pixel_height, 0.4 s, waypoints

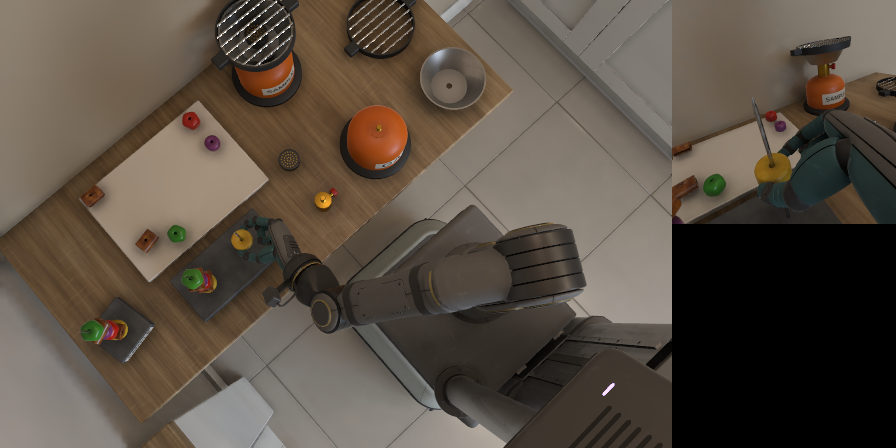R -151 976 133, -82 57 6, 7 0 100, 18, tips 12 18 104, 12 59 105, 6 38 53. Base. Camera 1084, 0 99 16, 100 0 0

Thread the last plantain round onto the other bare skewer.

R250243042500500500485t501511498i502489498m500500500 B500500500
